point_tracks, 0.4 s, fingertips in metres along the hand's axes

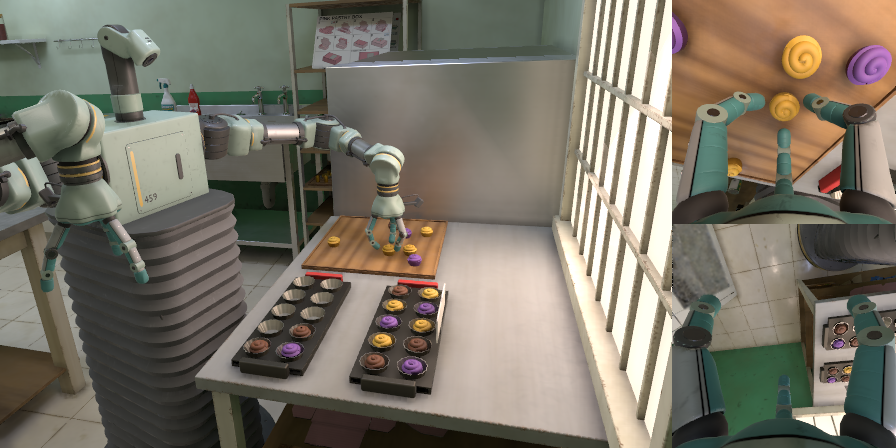R -380 72 837, 5 93 36, 81 -24 53, 142, tips 0 -82 147, 71 41 147, -71 41 147. L 151 56 1475, 5 93 35, 63 25 -74, 50, tips 0 33 147, 29 -17 147, -28 -16 147. Base. Camera 623, -5 -93 -35
0: (85.8, 197.2, 0.795)
1: (46.9, 282.4, 0.794)
2: (151.7, 253.4, 0.881)
3 thumb: (0.000, -0.082, 0.147)
4 index: (0.071, 0.041, 0.147)
5 middle: (-0.071, 0.041, 0.147)
10: (386.9, 202.8, 1.432)
11: (396.3, 245.7, 1.449)
12: (379.0, 239.0, 1.501)
13 thumb: (0.000, 0.033, 0.147)
14 index: (0.029, -0.017, 0.147)
15 middle: (-0.028, -0.016, 0.147)
base: (0.000, 0.000, 0.000)

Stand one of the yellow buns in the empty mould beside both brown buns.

0: (85.7, 197.1, 0.795)
1: (46.8, 282.3, 0.794)
2: (151.6, 253.3, 0.881)
10: (386.8, 204.8, 1.434)
11: (396.1, 247.6, 1.451)
12: (379.3, 241.0, 1.502)
13 thumb: (0.000, 0.031, 0.147)
14 index: (0.027, -0.016, 0.147)
15 middle: (-0.026, -0.015, 0.147)
